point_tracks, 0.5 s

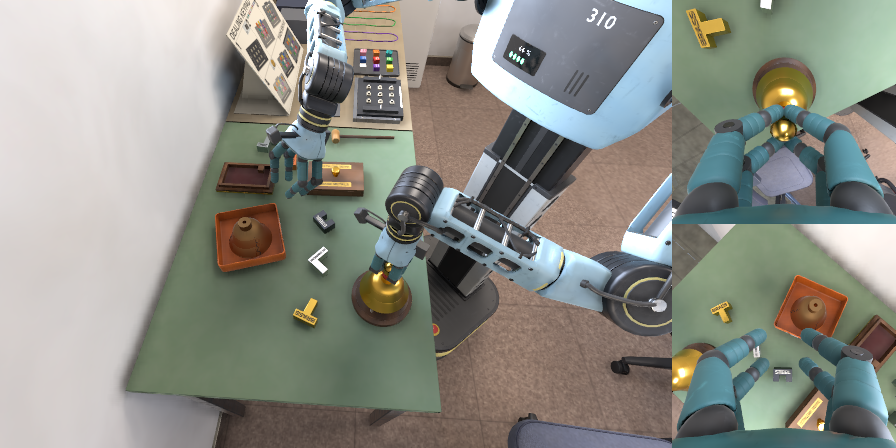R -96 -84 696, -38 74 56, -63 -65 43, 35, tips 19 -26 131, 19 25 131, -19 25 131, -19 -25 131. L 109 86 665, -2 57 82, 57 -67 47, 0, tips 19 7 130, 19 -8 130, -19 -6 130, -19 7 130. Base. Camera 749, 1 -56 -83
0: (308.1, 130.5, 0.629)
1: (296.4, 190.5, 0.684)
2: (281.2, 174.7, 0.708)
3: (0.019, -0.026, 0.131)
4: (0.019, 0.025, 0.131)
5: (-0.019, 0.025, 0.131)
6: (-0.019, -0.025, 0.131)
10: (401.0, 233.5, 0.566)
11: (392.6, 262.8, 0.669)
12: (387.6, 270.2, 0.660)
13: (0.019, 0.007, 0.130)
14: (0.019, -0.008, 0.130)
15: (-0.019, -0.006, 0.130)
16: (-0.019, 0.007, 0.130)
base: (0.000, 0.000, 0.000)

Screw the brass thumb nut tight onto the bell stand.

0: (307.9, 130.4, 0.629)
1: (296.3, 190.4, 0.684)
2: (281.1, 174.7, 0.708)
3: (0.019, -0.025, 0.131)
10: (400.4, 233.7, 0.565)
11: (394.9, 267.8, 0.663)
12: (385.0, 264.8, 0.666)
13: (0.019, 0.001, 0.127)
14: (0.019, 0.003, 0.125)
15: (-0.019, 0.004, 0.125)
16: (-0.019, -0.003, 0.126)
